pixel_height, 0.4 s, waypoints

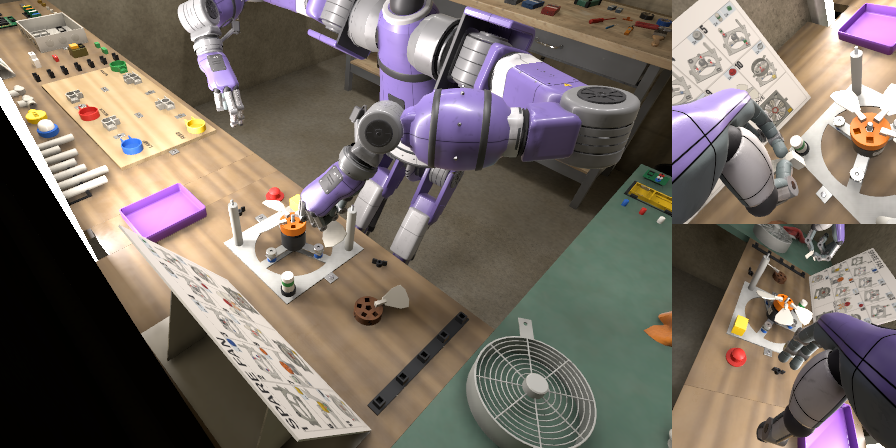R -233 533 926, 0 100 0, 47 0 -88, 70, tips 15 4 125, 24 89 125, 6 89 125, -10 40 66. L 6 542 567, 11 98 18, 90 -17 40, 0, tips 18 -36 106, 20 -55 108, 7 -43 66, -10 -41 59. Base. Camera 727, 3 70 72, 100 -4 0

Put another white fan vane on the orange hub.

R230112194500500500501t500500500i500500500m500501500r500500499 L294206161514517496501t500497499i500502498m500500501r500500501 B500500500
